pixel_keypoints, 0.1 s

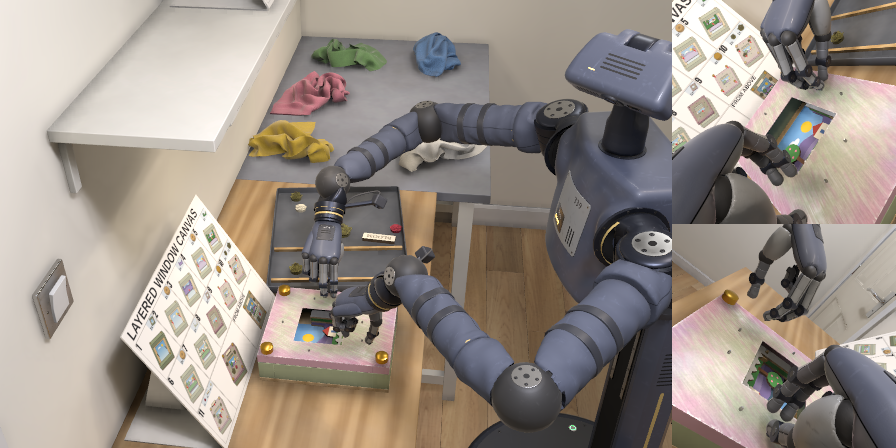R -12 134 1641, -2 93 36, -15 35 -92, 4, tips 15 37 125, 24 56 125, 6 56 126, -10 40 66, -21 39 60. L 42 205 1503, 1 81 58, 82 32 -47, 30, tips 15 -24 125, 24 -69 126, 6 -69 125, -10 -41 66, -21 -39 60. Base. Camera 1165, -2 -81 -59

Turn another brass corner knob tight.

R494515500494591502492600498t500500500i500500500m500500500r500500500l500500500 L530594496544671500516663493i500500500m500500500r500500500l500500500 B500500500
